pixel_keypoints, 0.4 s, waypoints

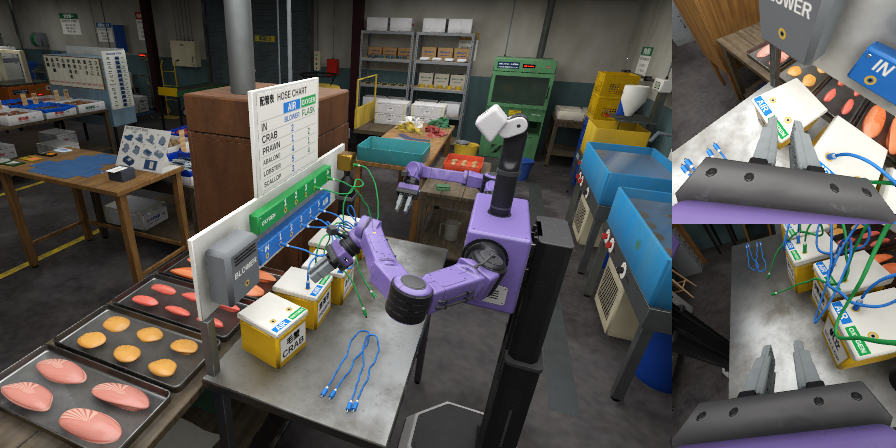R 287 -63 1790, -37 86 -35, -89 -22 40, 28. L -65 152 1216, -77 64 7, -23 -38 90, 21. Base. Camera 929, 3 -90 -43

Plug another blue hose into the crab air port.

R572443500 L507607502482657463493664470 B500500500
